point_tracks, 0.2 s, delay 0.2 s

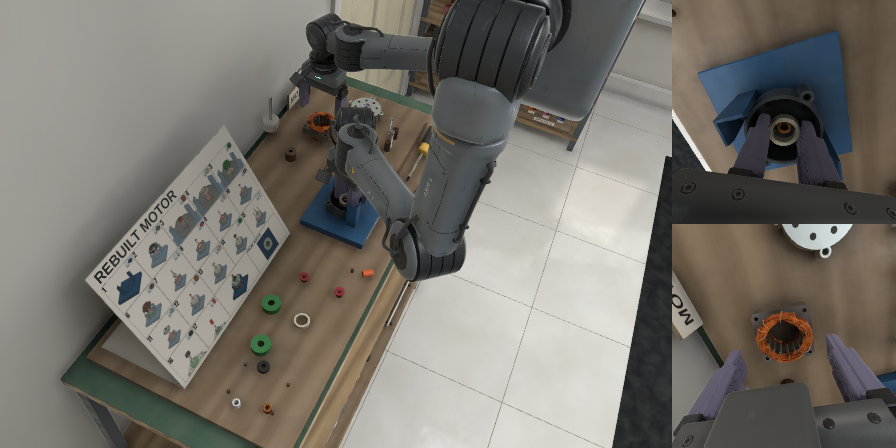R -34 -278 1503, -6 63 77, 85 43 -29, 87. L 23 -58 1360, -7 63 78, -62 -63 46, 30. Base. Camera 1087, 6 -63 -78
0: (323.2, 66.2, 1.410)
1: (302.3, 99.0, 1.518)
2: (339.8, 115.9, 1.487)
10: (350.3, 157.1, 1.267)
11: (338.4, 189.1, 1.371)
12: (353.0, 203.3, 1.348)
base: (0.000, 0.000, 0.000)

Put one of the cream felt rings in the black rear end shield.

10: (349.9, 162.1, 1.277)
11: (338.6, 193.8, 1.381)
12: (352.0, 207.0, 1.360)
